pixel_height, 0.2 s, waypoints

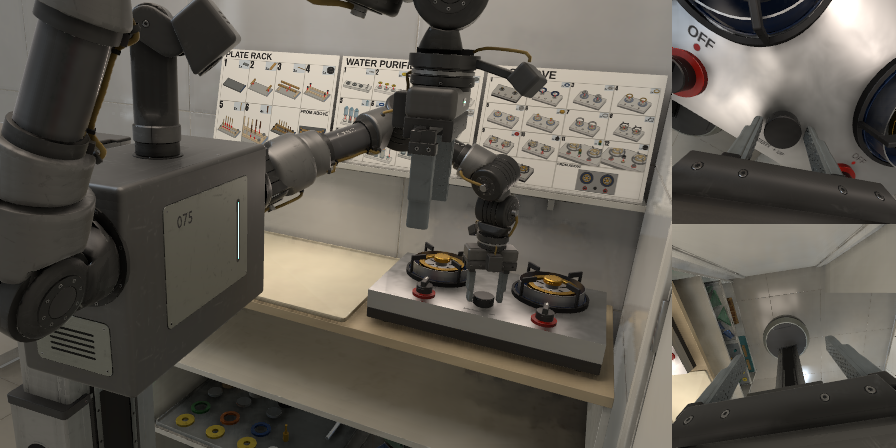R 108 152 577, 0 100 0, -33 0 -94, 110. L 367 525 1172, 0 100 0, 100 0 0, 57. Base. Camera 631, 2 30 95, 100 -5 0

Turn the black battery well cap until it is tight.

R429201479 L483295107500497500479 B500500500
